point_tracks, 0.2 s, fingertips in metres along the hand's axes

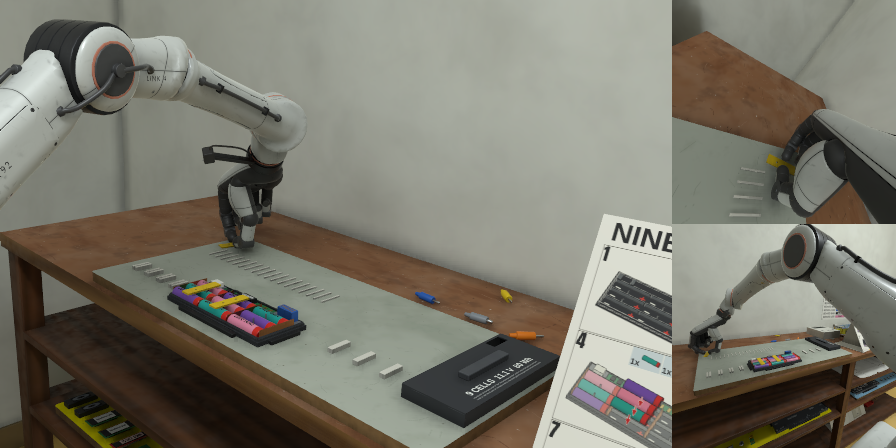R -188 43 1356, -5 96 28, -43 -27 86, 0, tips 25 50 154, 26 82 156, 9 61 103, -14 57 92, -30 56 83. Base. Camera 437, 5 -96 -28
0: (237.1, 184.1, 1.322)
1: (238.0, 247.0, 1.347)
2: (234.7, 243.9, 1.364)
3 thumb: (0.025, 0.050, 0.154)
4 index: (0.026, 0.082, 0.156)
5 middle: (0.009, 0.061, 0.103)
6 ring: (-0.014, 0.057, 0.092)
7 little: (-0.030, 0.056, 0.083)
base: (0.000, 0.000, 0.000)

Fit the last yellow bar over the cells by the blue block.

0: (237.0, 183.8, 1.321)
1: (237.9, 246.8, 1.346)
2: (234.6, 243.7, 1.363)
3 thumb: (0.025, 0.053, 0.153)
4 index: (0.027, 0.078, 0.155)
5 middle: (0.009, 0.061, 0.098)
6 ring: (-0.015, 0.057, 0.088)
7 little: (-0.029, 0.057, 0.079)
